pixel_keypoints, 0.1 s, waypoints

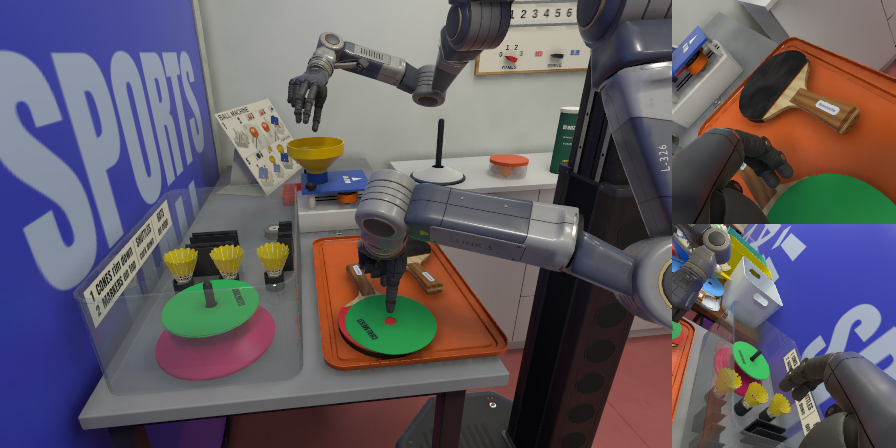R -62 -237 917, -15 99 8, -23 4 -97, 85, tips 15 -4 124, 23 97 125, 7 96 125, -10 40 66, -21 39 60. L 92 116 676, 2 91 42, -9 42 -90, 57, tips 15 -11 125, 24 -83 125, 6 -83 125, -10 -40 66, -21 -39 59. Base. Camera 435, -3 -91 -40

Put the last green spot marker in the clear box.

R480269500479354504464340496t500500500i500500500m500500500r500500500l501500499 L555511504553623507551587500t500499500i500501500m500500500r500500500l501500499 B500500500
